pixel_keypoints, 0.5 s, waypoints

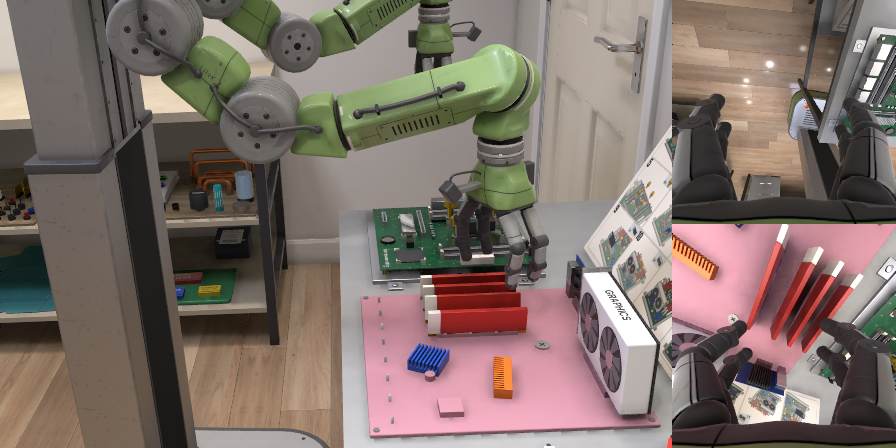R 224 52 1095, 7 91 41, -47 -33 82, 81, tips 18 -49 146, 18 48 146, -18 48 147, -18 -48 147. L 191 -248 1569, 4 91 40, 6 40 -91, 126, tips 18 74 147, 18 -74 147, -18 -74 147, -18 74 147. Base. Camera 588, -4 -91 -41

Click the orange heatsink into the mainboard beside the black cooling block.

R655527375655692373651630387t500499501i500500500m500500500r500501500 L596220500 B500500500
